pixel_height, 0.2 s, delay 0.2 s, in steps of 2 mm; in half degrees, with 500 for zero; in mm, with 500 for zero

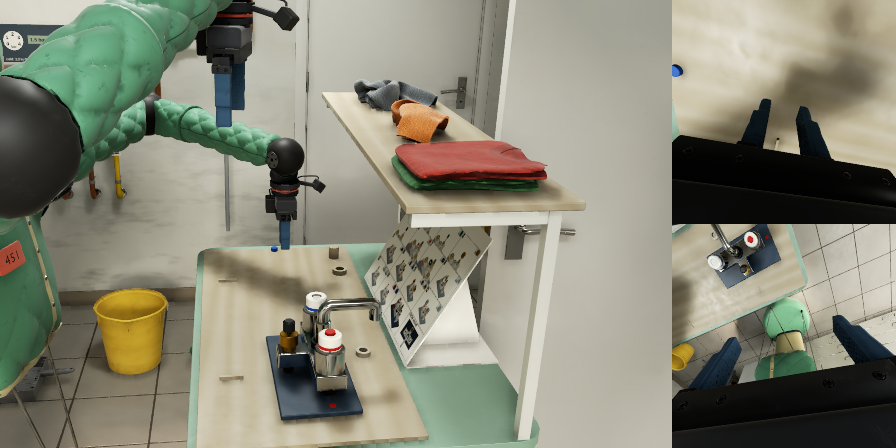R -145 217 1057, 0 100 0, -3 0 -100, 110. L -103 649 1634, 0 100 0, 15 0 -99, 32. Camera 1593, 1 35 94, 100 -3 0

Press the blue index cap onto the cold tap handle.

R230109688500500500500 L276238453501500500500
